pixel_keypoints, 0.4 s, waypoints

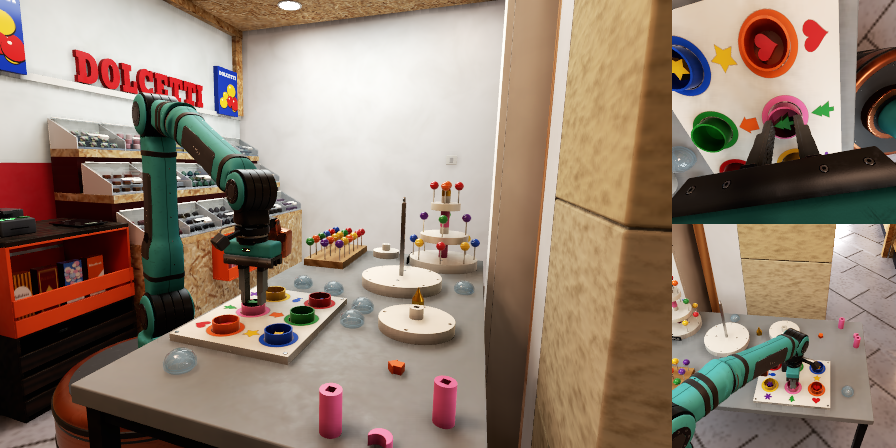R -172 154 814, -1 99 15, -94 -6 33, 27. Camera 1101, 1 -99 -15

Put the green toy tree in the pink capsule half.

R416524500430611497405605503
